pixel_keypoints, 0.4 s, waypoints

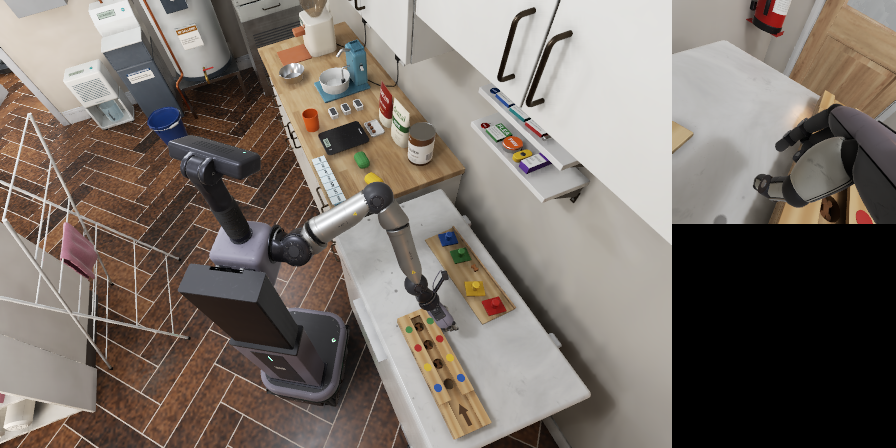R 374 313 1168, 51 39 77, 34 73 -60, 18, tips 12 18 104, 13 60 105, 6 36 61, -8 34 55. Base. Camera 1267, -12 -56 -82

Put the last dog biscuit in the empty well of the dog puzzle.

R619566568623572566631589563t500500500i500500500m500500501r500500500 B500500500
